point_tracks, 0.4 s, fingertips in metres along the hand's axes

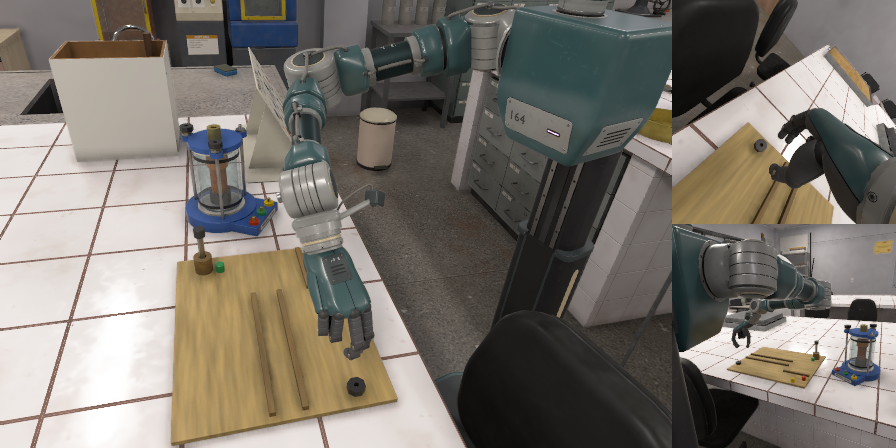R 14 164 713, -5 83 56, 46 52 -72, 42, tips 15 18 124, 23 75 126, 6 75 126, -10 41 66, -21 39 60. Base. Camera 644, 4 -83 -55
0: (349.4, 270.9, 0.646)
1: (334.6, 319.4, 0.735)
2: (354.1, 347.6, 0.690)
3 thumb: (0.015, 0.018, 0.124)
4 index: (0.023, 0.075, 0.126)
5 middle: (0.006, 0.075, 0.126)
6 ring: (-0.010, 0.041, 0.066)
7 little: (-0.021, 0.039, 0.060)
base: (0.000, 0.000, 0.000)

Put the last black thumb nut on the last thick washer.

0: (360.1, 313.1, 0.655)
1: (341.5, 357.5, 0.741)
2: (367.1, 384.7, 0.702)
3 thumb: (0.015, 0.019, 0.124)
7 little: (-0.022, 0.039, 0.059)
